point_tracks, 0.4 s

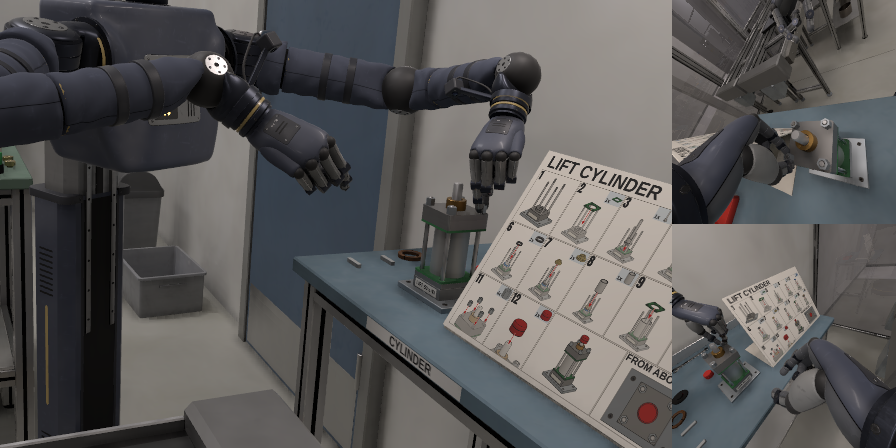R -4 -62 1076, 41 58 70, 73 24 -64, 11, tips 15 28 124, 15 65 125, 6 43 74, -10 40 66, -21 39 60. L 230 -34 1202, -4 97 23, 43 -20 88, 0, tips 15 -36 124, 16 -58 126, 6 -44 65, -10 -41 57, -22 -41 52. Base. Camera 427, 9 -96 -26
0: (293.5, 121.3, 0.992)
1: (324.1, 176.8, 1.086)
2: (340.3, 181.3, 1.066)
3: (0.015, 0.028, 0.124)
4: (0.015, 0.065, 0.125)
5: (0.006, 0.043, 0.074)
6: (-0.010, 0.040, 0.066)
7: (-0.021, 0.039, 0.060)
10: (487.6, 124.7, 1.173)
11: (483.0, 200.1, 1.211)
12: (479.6, 202.3, 1.193)
13: (0.015, -0.036, 0.124)
14: (0.016, -0.058, 0.126)
15: (0.006, -0.044, 0.065)
16: (-0.010, -0.041, 0.057)
17: (-0.022, -0.041, 0.052)
base: (0.000, 0.000, 0.000)

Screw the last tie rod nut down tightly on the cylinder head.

0: (293.6, 121.3, 0.992)
1: (324.0, 176.8, 1.085)
2: (340.4, 181.4, 1.065)
5: (0.007, 0.043, 0.073)
7: (-0.022, 0.039, 0.060)
10: (490.1, 124.8, 1.175)
11: (486.6, 201.3, 1.206)
12: (475.9, 201.4, 1.197)
13: (0.017, -0.053, 0.118)
14: (0.019, -0.043, 0.119)
15: (0.006, -0.045, 0.063)
16: (-0.010, -0.043, 0.056)
17: (-0.021, -0.041, 0.052)
